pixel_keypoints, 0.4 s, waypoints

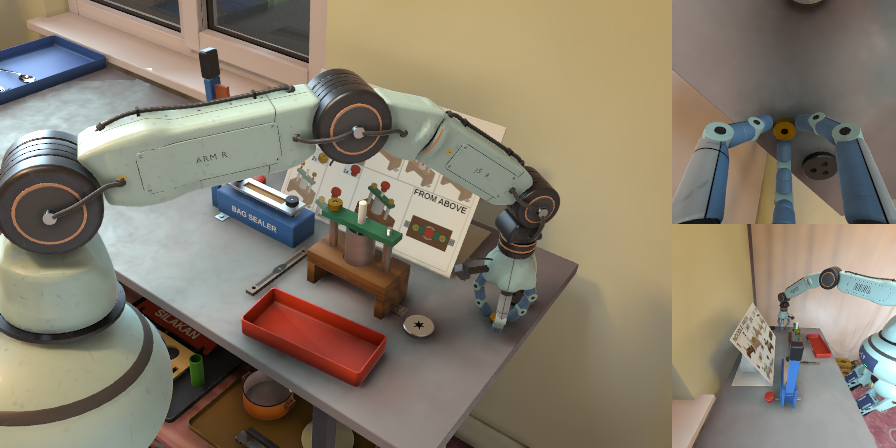R 287 162 1223, -5 82 57, 27 -54 80, 31, tips 0 -23 146, 20 12 146, -21 12 147. Base. Camera 1586, 5 -81 -58

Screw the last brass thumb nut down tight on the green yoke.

R674558501659649505661627498t500505500i494496500m506496500 B500500500
